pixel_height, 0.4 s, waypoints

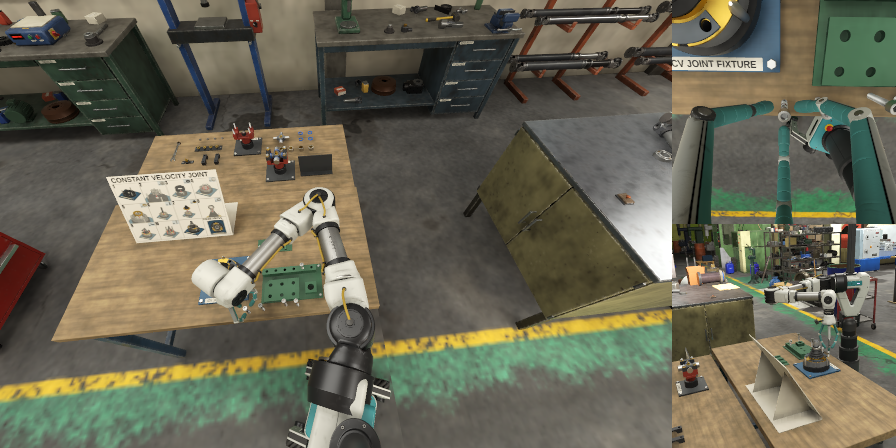R -328 929 255, 0 100 0, 92 0 -40, 31, tips 0 -22 200, 19 11 199, -19 11 199. Base. Head -76 56. Camera 989, 0 83 56, 100 0 0

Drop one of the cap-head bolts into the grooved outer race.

R244307060500500500479t500510500i491495500m509495500 B500500500
